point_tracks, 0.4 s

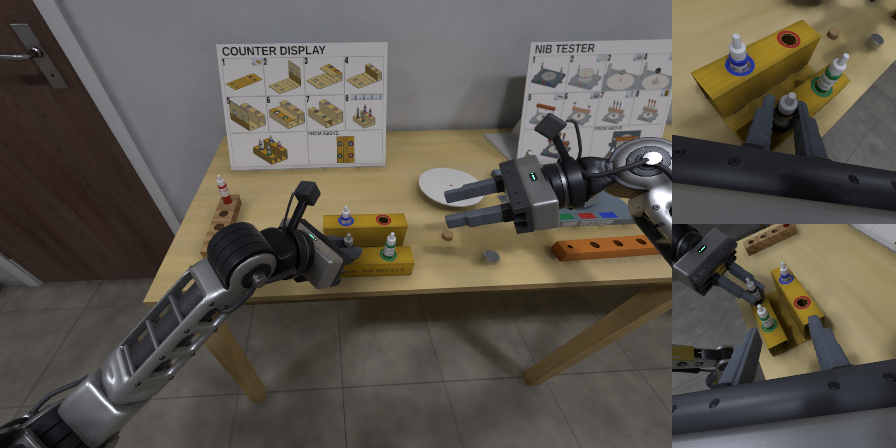R 186 -26 436, -85 19 50, 25 -68 69, 50. L 21 41 477, 61 2 79, 67 52 -53, 21. Base. Head 0 45. Camera 1206, 0 -71 -70
0: (545.9, 187.1, 0.376)
1: (453.9, 221.8, 0.412)
2: (451.9, 193.1, 0.460)
10: (297.7, 250.8, 0.382)
11: (355.7, 253.7, 0.467)
12: (339.4, 240.3, 0.488)
base: (0.000, 0.000, 0.000)
head: (0.001, 0.780)

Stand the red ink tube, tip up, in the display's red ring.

0: (546.0, 187.1, 0.376)
1: (454.0, 221.8, 0.411)
2: (451.9, 193.1, 0.460)
10: (295.6, 248.7, 0.376)
11: (357.1, 253.8, 0.457)
12: (336.2, 236.8, 0.485)
